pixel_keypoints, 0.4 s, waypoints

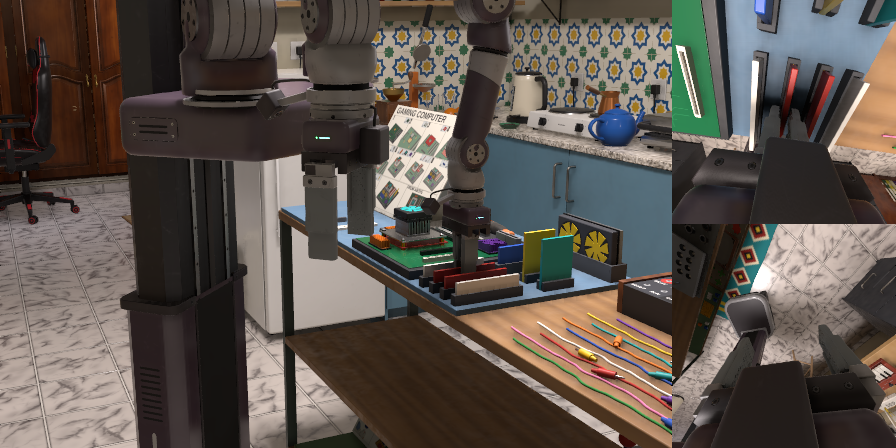R 7 11 868, 1 97 24, -38 22 -90, 94. L 246 83 1590, 2 97 24, 39 21 -90, 15. Base. Camera 512, -1 -97 -24

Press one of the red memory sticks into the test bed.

R505343500525496500484535500 L628468499630561504624557495 B500500500
